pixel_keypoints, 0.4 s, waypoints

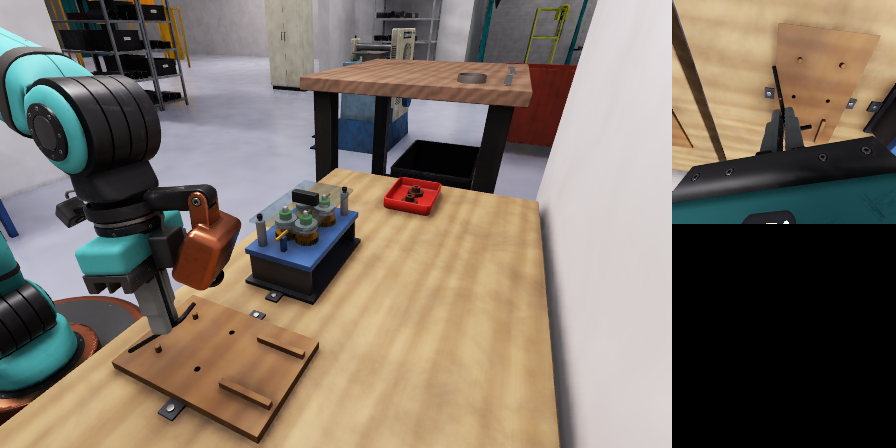R -203 113 414, 8 92 39, 10 -39 91, 5. Camera 412, 0 -87 -49

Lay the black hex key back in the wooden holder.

R346599492325698551344673550
